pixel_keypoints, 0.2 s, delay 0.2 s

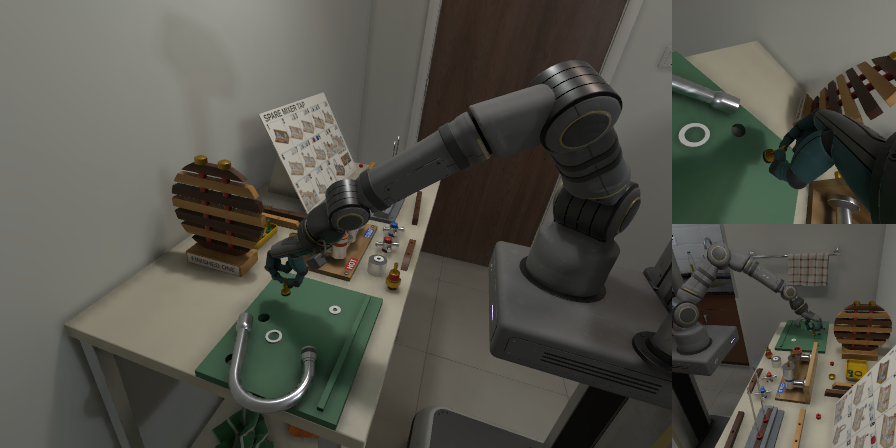R -95 111 680, -6 87 49, -89 -27 36, 0, tips 15 30 90, 16 46 92, 5 37 57. Base. Camera 493, 6 -87 -49

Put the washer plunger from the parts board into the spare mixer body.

R450484489t500503499i500498499m500500500 B500500500
